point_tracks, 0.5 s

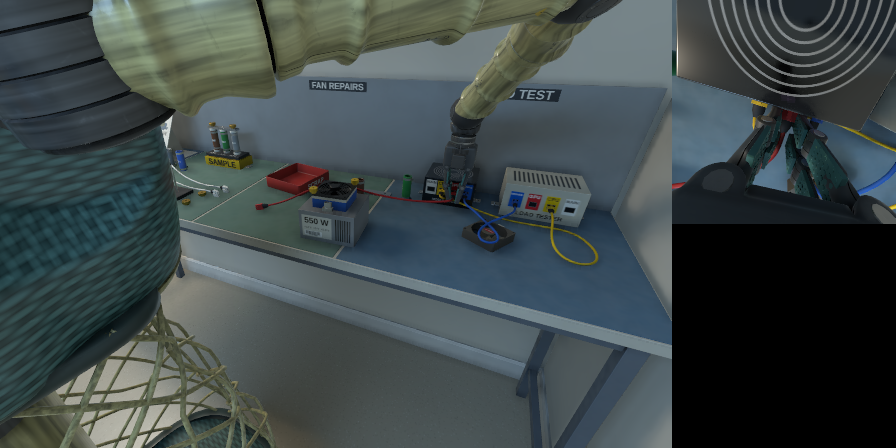R 343 -87 954, 1 87 49, 91 19 -36, 17. Base. Camera 1318, -2 -86 -50
0: (459.4, 153.0, 0.895)
1: (445.8, 192.2, 0.960)
2: (458.9, 194.1, 0.947)
base: (0.000, 0.000, 0.000)

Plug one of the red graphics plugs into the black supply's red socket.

0: (459.6, 152.2, 0.898)
1: (447.7, 191.3, 0.963)
2: (457.1, 192.8, 0.954)
